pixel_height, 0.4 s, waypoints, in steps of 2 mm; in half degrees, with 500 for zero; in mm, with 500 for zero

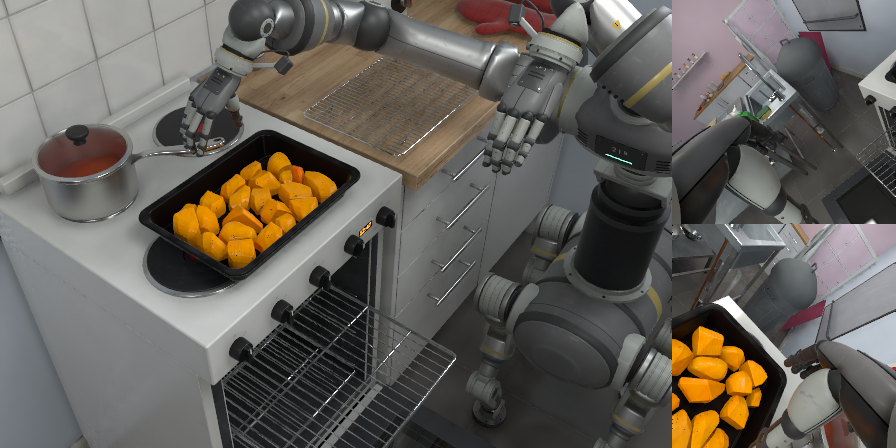R -201 722 1032, -8 99 10, -61 3 -79, 81, tips 13 -10 103, 18 89 104, 3 89 105, -11 90 102, -24 88 86. L 229 575 801, -1 100 0, 63 1 78, 81, tips 13 10 103, 18 -89 104, 3 -89 105, -11 -90 102, -24 -88 86. Camera 1817, 0 67 75, 100 0 0

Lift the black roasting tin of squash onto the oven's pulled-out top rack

R208145542509500507478t500515501i500485501m500485500r500484500l500492505 L487148606498523515479t500485501i500515501m500515500r500516500l500508505
